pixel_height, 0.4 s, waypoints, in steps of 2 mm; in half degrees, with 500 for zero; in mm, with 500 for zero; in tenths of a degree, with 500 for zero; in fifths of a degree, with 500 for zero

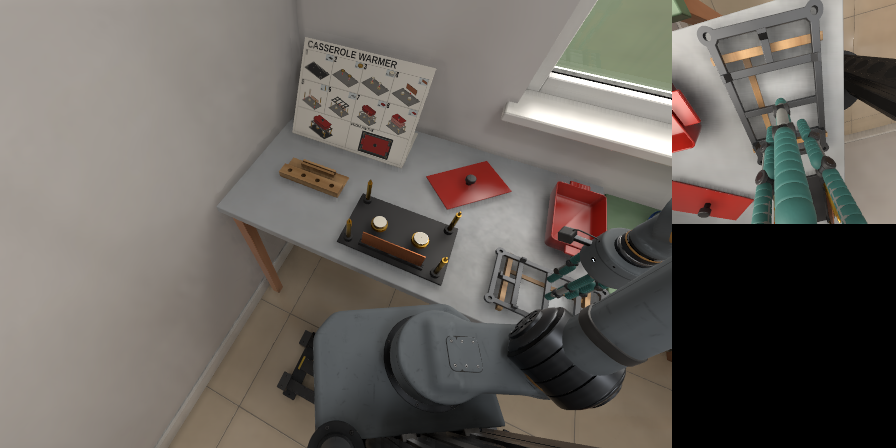R 521 648 225, -1 100 0, 5 0 -100, 40. Base. Head -4 58. Camera 1518, 0 85 53, 100 0 0

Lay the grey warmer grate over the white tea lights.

R546293414500501499500 E500500
